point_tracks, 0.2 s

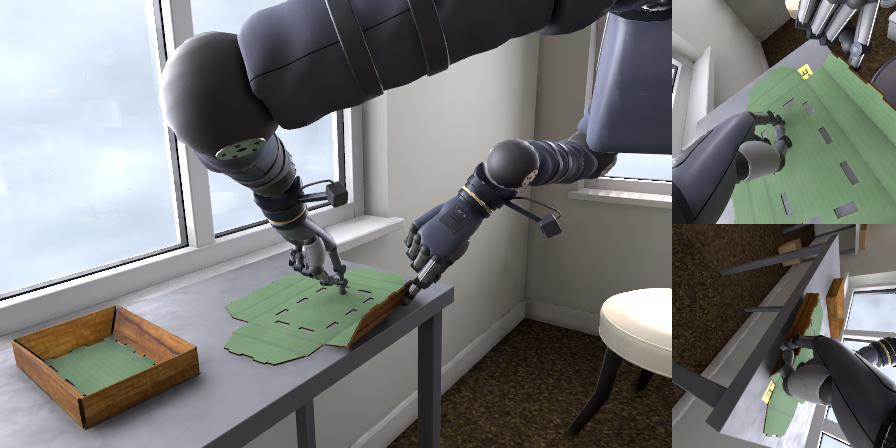R 140 83 832, -29 64 71, -70 36 -61, 0, tips 33 78 95, 32 109 122, 5 40 64, -10 37 59, -22 38 55. L -34 113 813, -5 99 12, -53 7 -85, 0, tips 33 -78 95, 29 -111 121, 5 -40 64, -10 -37 59, -22 -38 54. Camera 1115, -4 -97 -25
0: (456.2, 227.3, 0.746)
1: (425.6, 271.7, 0.838)
2: (418.2, 276.9, 0.825)
3: (0.033, 0.078, 0.095)
4: (0.032, 0.109, 0.122)
5: (0.005, 0.040, 0.064)
6: (-0.010, 0.037, 0.059)
7: (-0.022, 0.038, 0.055)
10: (316.9, 219.2, 0.799)
11: (309.8, 295.8, 0.805)
12: (316.9, 293.4, 0.821)
13: (0.033, -0.078, 0.095)
14: (0.029, -0.111, 0.121)
15: (0.005, -0.040, 0.064)
16: (-0.010, -0.037, 0.059)
17: (-0.022, -0.038, 0.054)

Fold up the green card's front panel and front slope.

0: (442.5, 215.2, 0.755)
1: (416.4, 262.5, 0.845)
2: (408.8, 267.6, 0.833)
3: (0.033, 0.078, 0.094)
4: (0.028, 0.110, 0.121)
6: (-0.010, 0.038, 0.058)
7: (-0.022, 0.037, 0.055)
10: (321.3, 231.1, 0.805)
11: (311.1, 307.7, 0.802)
12: (318.1, 306.0, 0.819)
13: (0.033, -0.077, 0.094)
14: (0.024, -0.106, 0.123)
16: (-0.010, -0.038, 0.058)
17: (-0.022, -0.038, 0.055)
